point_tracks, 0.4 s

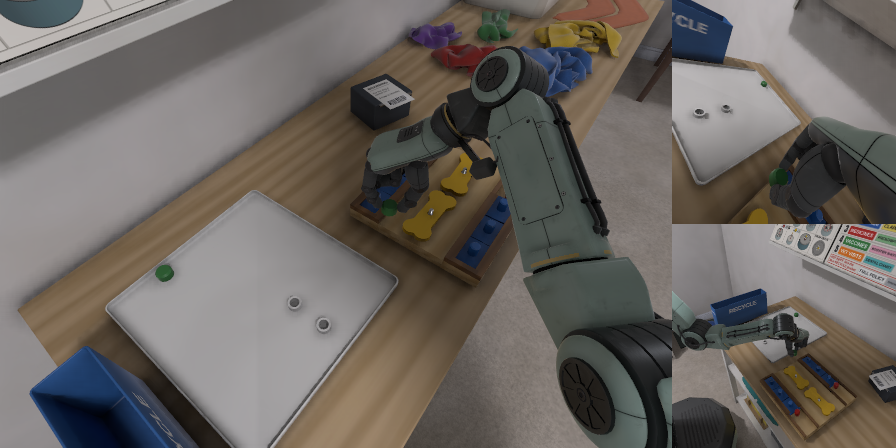R 96 -38 630, 3 63 78, -96 -20 19, 13, tips 19 34 148, 21 77 150, 8 54 76, -13 51 67. Base. Camera 573, -3 -63 -78
0: (396.3, 147.7, 0.537)
1: (398.3, 203.1, 0.627)
2: (379.9, 199.6, 0.634)
3: (0.019, 0.034, 0.148)
4: (0.021, 0.077, 0.150)
5: (0.008, 0.054, 0.076)
6: (-0.013, 0.051, 0.067)
base: (0.000, 0.000, 0.000)

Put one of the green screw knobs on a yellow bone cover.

0: (440.8, 140.9, 0.565)
1: (433.4, 194.2, 0.656)
2: (422.3, 192.8, 0.659)
3: (0.020, 0.045, 0.145)
4: (0.021, 0.068, 0.147)
